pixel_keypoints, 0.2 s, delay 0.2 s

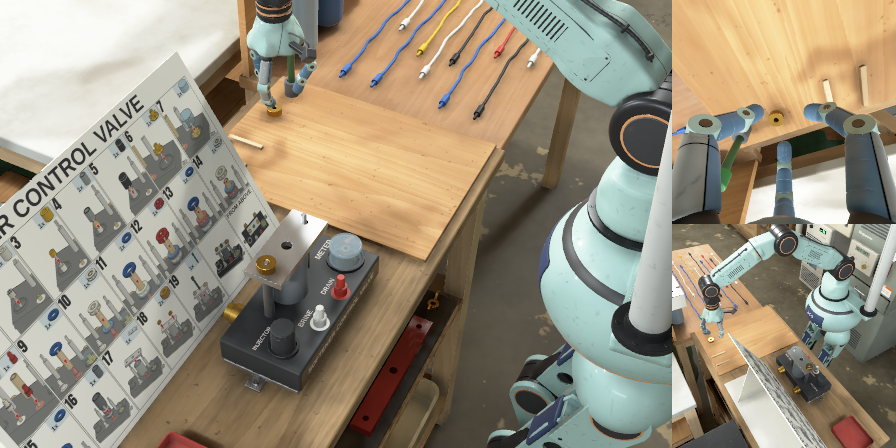R -102 -237 1615, -1 71 70, -98 12 -13, 51, tips 0 -33 146, 29 16 146, -29 17 147. Base. Camera 1067, 1 -71 -71

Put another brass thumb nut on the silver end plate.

R435218531456296534416309527t500500500i500500500m500500500
